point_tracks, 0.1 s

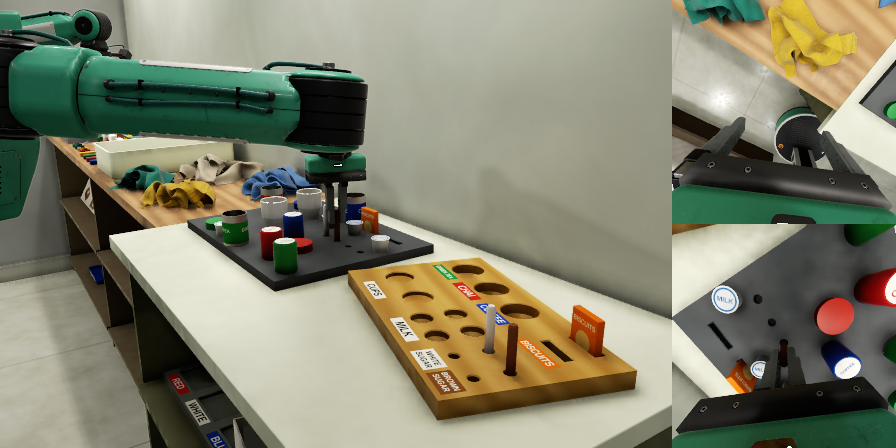R 1 -15 1164, 3 96 28, -97 9 -21, 10. L -561 -258 1427, 2 96 28, 79 15 -60, 110. Base. Camera 378, -2 -96 -28
0: (334.0, 155.1, 1.131)
1: (343.0, 215.0, 1.167)
2: (328.1, 216.2, 1.161)
10: (95.8, 64.7, 1.394)
11: (117.8, 117.4, 1.388)
12: (88.0, 115.0, 1.466)
base: (0.000, 0.000, 0.000)

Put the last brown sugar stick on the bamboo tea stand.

0: (334.0, 151.6, 1.128)
1: (342.6, 211.7, 1.165)
2: (328.5, 212.8, 1.159)
10: (95.8, 64.7, 1.394)
11: (117.8, 117.4, 1.388)
12: (87.9, 114.9, 1.466)
